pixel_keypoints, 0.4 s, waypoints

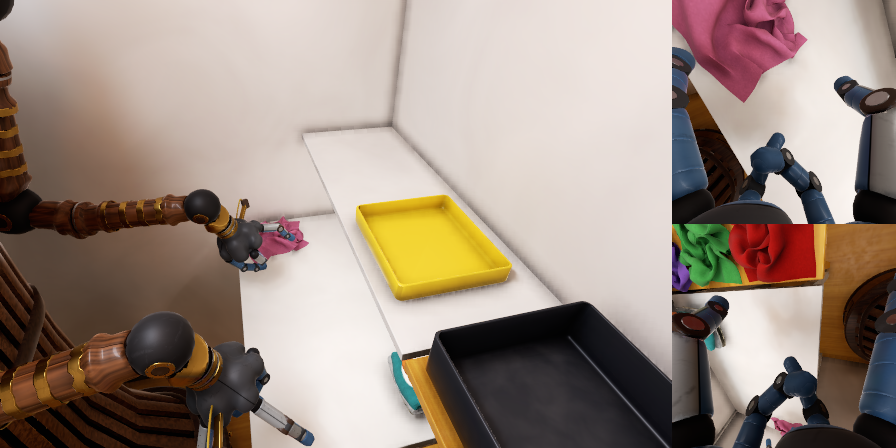R -135 332 689, 32 63 71, -79 -23 57, 101, tips 0 -108 178, 153 0 150, 0 12 179, 26 0 114. L -205 109 1091, 37 53 76, 70 -70 14, 93, tips 0 101 179, 139 0 161, 0 -12 179, 26 0 113. Camera 1615, 3 -81 -59

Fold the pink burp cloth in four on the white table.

R391736500448793502406745498t500500500i500500500m500500500r500500500 L407505557441513558414557552t500500501i500500499m500500500r499500500
